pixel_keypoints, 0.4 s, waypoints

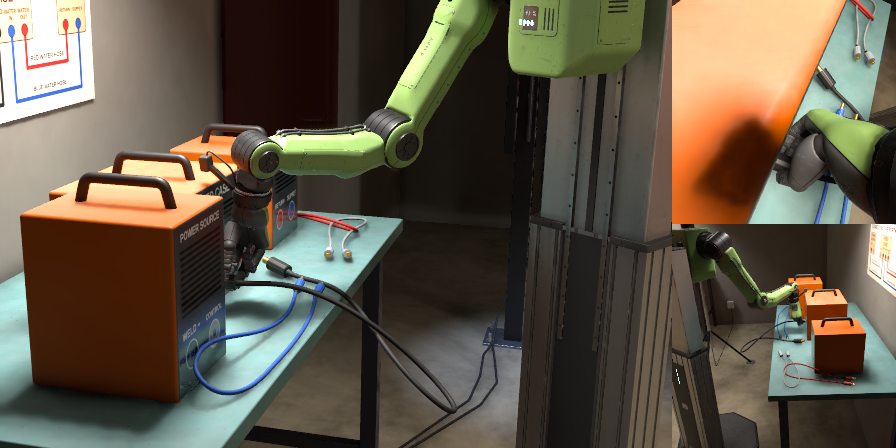R -187 93 1640, -34 91 -23, 22 32 92, 20, tips 9 29 124, 23 64 126, 6 64 125, -10 43 55. Base. Camera 588, 1 -96 -27

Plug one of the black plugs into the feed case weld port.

R410481501381572504386578496t511537483i498480493m499481491r500500500 B500500500
